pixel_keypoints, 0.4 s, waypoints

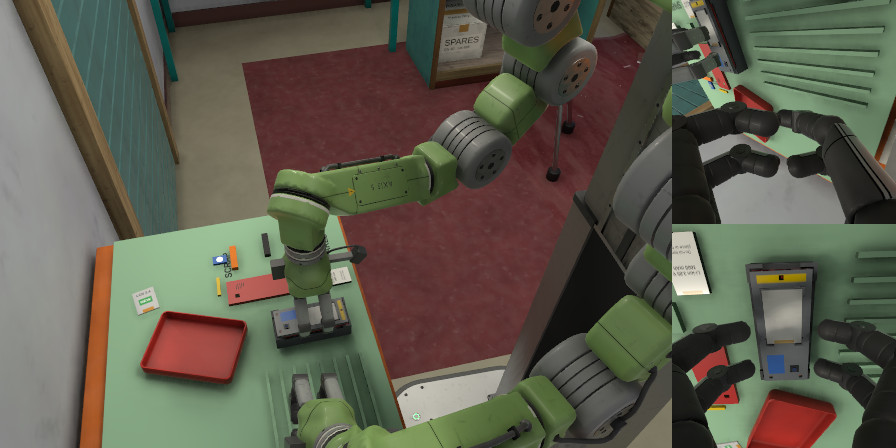R -42 141 932, 1 68 73, 22 71 -67, 50, tips 19 -33 132, 18 33 132, -18 33 132, -18 -33 132. L -40 257 743, -29 11 95, -1 99 -12, 0, tips 0 0 147, 18 -11 108, -18 -11 109, -18 11 109. Base. Camera 1664, -2 -68 -73

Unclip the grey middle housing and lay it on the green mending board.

R470572518470615515478663520t500499500i500500500m500501500r500500500 L494826500468805500468776501t501500500i500500500m500500500r500500500 B500500500
